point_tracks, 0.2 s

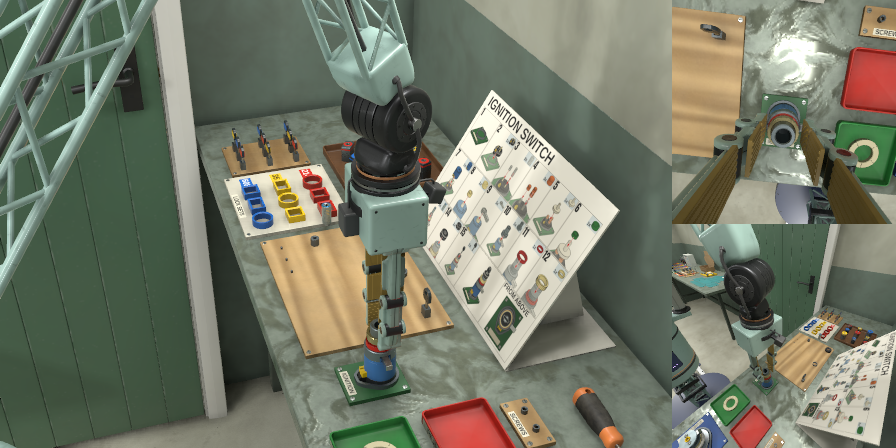R 69 142 1293, 2 83 55, 26 53 -81, 46. Base. Camera 938, -2 -83 -55
0: (383.4, 253.3, 1.226)
1: (375.5, 307.0, 1.319)
2: (389.5, 335.1, 1.266)
base: (0.000, 0.000, 0.000)

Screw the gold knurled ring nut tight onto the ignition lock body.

0: (382.8, 253.0, 1.227)
1: (367.9, 308.9, 1.316)
2: (396.1, 332.3, 1.271)
